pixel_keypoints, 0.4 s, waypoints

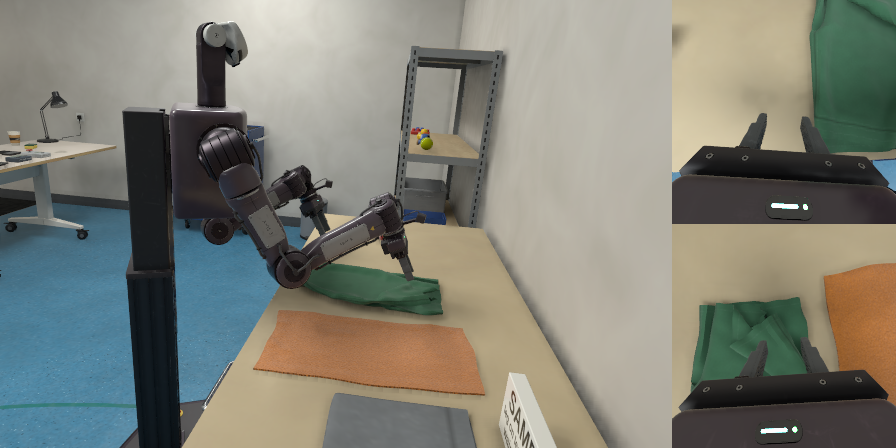R 210 139 1323, 38 90 22, -14 29 -95, 47. L -41 22 1644, 42 90 15, -25 27 -93, 48. Base. Camera 1417, 6 -95 -29

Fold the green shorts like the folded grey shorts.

R569543498575587513585602515 L473462500 B500500500
